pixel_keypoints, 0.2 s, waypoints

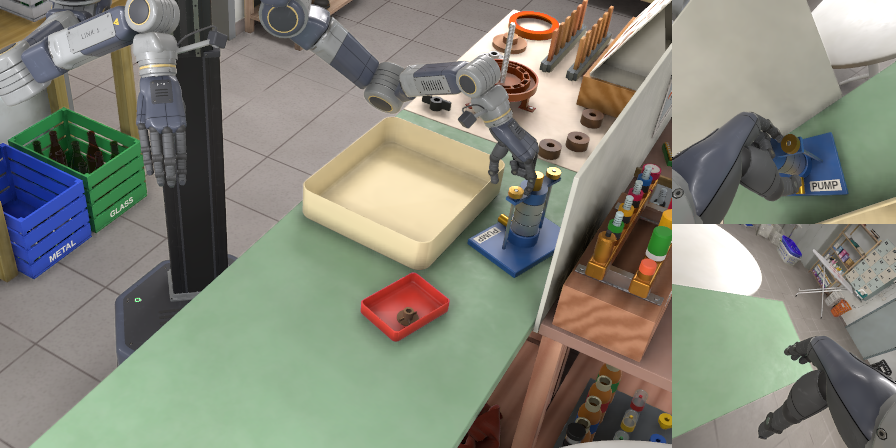R -269 -111 1491, -5 77 64, 21 63 -75, 96, tips 15 -12 123, 21 106 124, 4 106 125, -13 107 122, -28 104 102. L 360 -84 1846, -5 77 63, -85 -36 37, 34, tips 15 -15 124, 14 -85 125, 7 -44 74, -10 -40 66, -22 -39 60. Base. Camera 1268, 5 -77 -64

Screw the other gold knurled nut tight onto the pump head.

R335308500337371500342430500 L681371495660437494681449496t500501500i501509500m500500500r500500500l500500500 B500500500
